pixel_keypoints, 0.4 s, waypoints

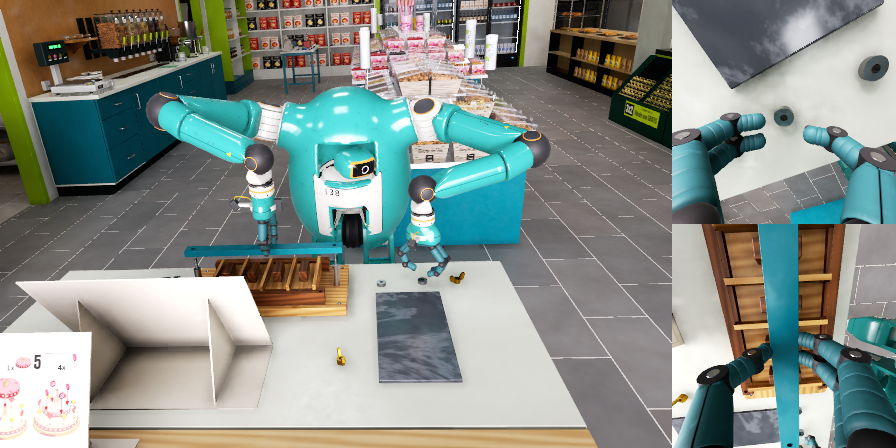R -174 57 1270, 3 89 46, 5 -46 89, 23, tips 0 -20 145, 12 21 146, -12 21 146. L 231 128 1329, 7 91 41, -84 -17 52, 36, tips 0 28 129, 12 -26 131, -12 -26 130. Base. Camera 696, -5 -91 -40

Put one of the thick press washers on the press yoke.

R427469500431537506433529496t500531482i500474489m500472488 L585510500574566502596574499t500500500i500500500m500500500
